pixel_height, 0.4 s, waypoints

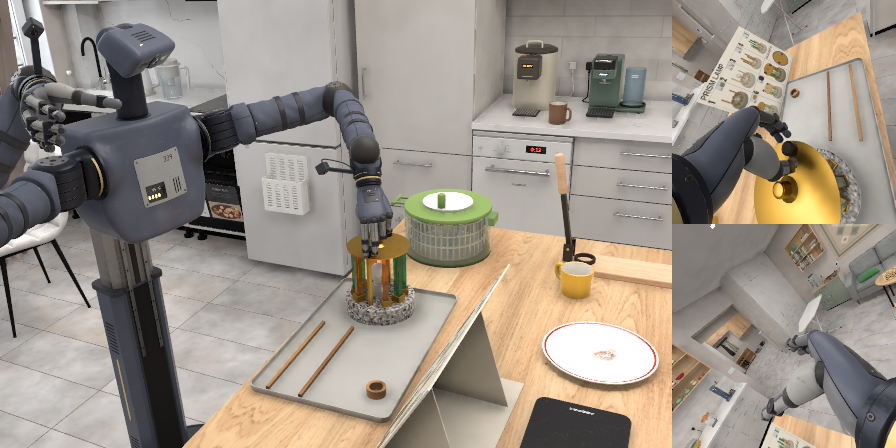R -369 219 959, 92 13 -37, -37 -5 -93, 96, tips 15 -12 123, 21 106 124, 4 106 125, -13 107 122, -28 104 102. L 35 671 1412, 1 100 0, -10 0 99, 33, tips 15 -23 124, 24 -71 125, 6 -71 125, -10 -40 65, -22 -39 58. Camera 866, -2 40 92, 100 6 0

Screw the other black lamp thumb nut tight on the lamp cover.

R086110647 L367246195500430500500t500500500i500500500m500501500r500500500l500500502
